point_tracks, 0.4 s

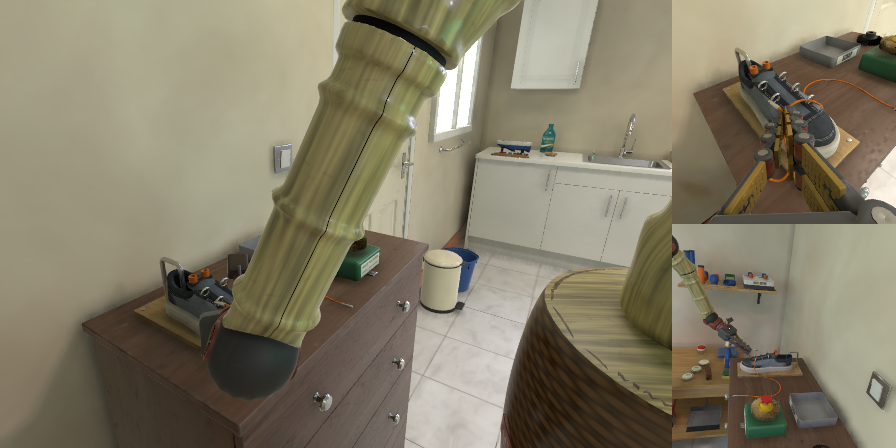R -170 149 593, -34 12 93, 93 -8 35, 3. Base. Camera 440, 1 -94 -33
0: (236.8, 325.5, 0.481)
1: (222.7, 316.1, 0.589)
2: (237.2, 313.7, 0.597)
base: (0.000, 0.000, 0.000)

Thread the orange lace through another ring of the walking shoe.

0: (222.9, 324.3, 0.480)
1: (223.0, 315.4, 0.594)
2: (235.7, 314.8, 0.599)
